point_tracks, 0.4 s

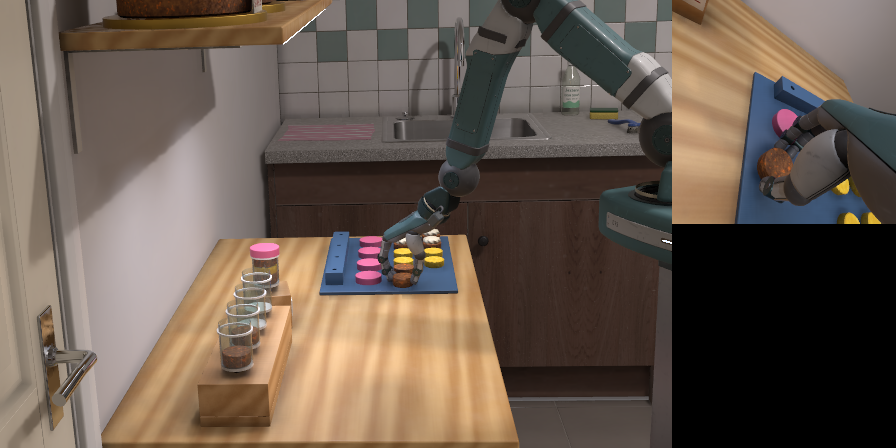R 131 102 1955, 3 96 26, -86 -11 50, 34, tips 15 23 124, 21 71 125, 4 72 125. Base. Camera 643, -3 -96 -26
0: (400.9, 215.8, 1.924)
1: (414.0, 276.6, 1.942)
2: (389.6, 272.9, 1.969)
3: (0.015, 0.023, 0.124)
4: (0.021, 0.071, 0.125)
5: (0.004, 0.072, 0.125)
base: (0.000, 0.000, 0.000)

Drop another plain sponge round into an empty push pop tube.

0: (398.8, 208.3, 1.913)
1: (408.5, 268.9, 1.935)
2: (391.0, 266.4, 1.954)
3: (0.016, 0.028, 0.124)
4: (0.021, 0.066, 0.124)
5: (0.004, 0.070, 0.125)
